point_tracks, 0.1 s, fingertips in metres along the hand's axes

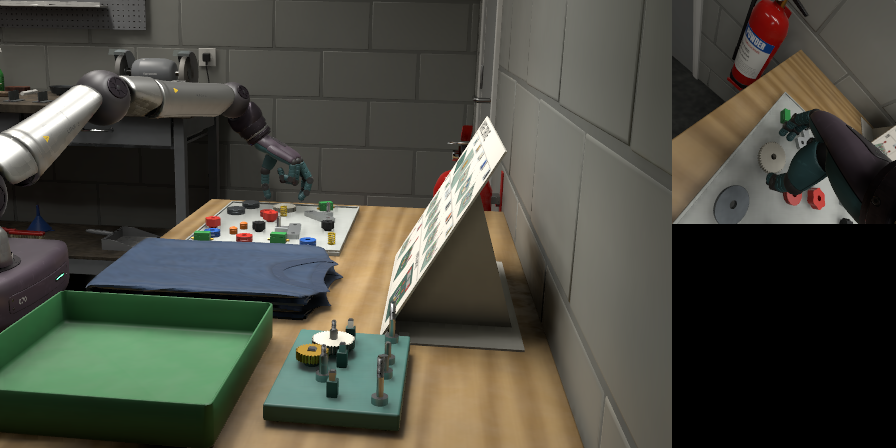R -114 -68 1816, -2 97 23, 100 1 3, 59, tips 15 9 124, 24 84 125, 7 84 126, -10 40 66, -22 39 59. Base. Camera 412, 2 -97 -24
0: (284.1, 139.2, 1.788)
1: (266.0, 192.4, 1.815)
2: (301.6, 192.9, 1.817)
3 thumb: (0.015, 0.009, 0.124)
4 index: (0.024, 0.084, 0.125)
5 middle: (0.007, 0.084, 0.126)
6 ring: (-0.010, 0.040, 0.066)
7 little: (-0.022, 0.039, 0.059)
base: (0.000, 0.000, 0.000)

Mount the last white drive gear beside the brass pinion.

0: (283.6, 144.3, 1.788)
1: (265.5, 197.4, 1.816)
2: (301.2, 197.9, 1.818)
5 middle: (0.007, 0.085, 0.126)
7 little: (-0.021, 0.039, 0.059)
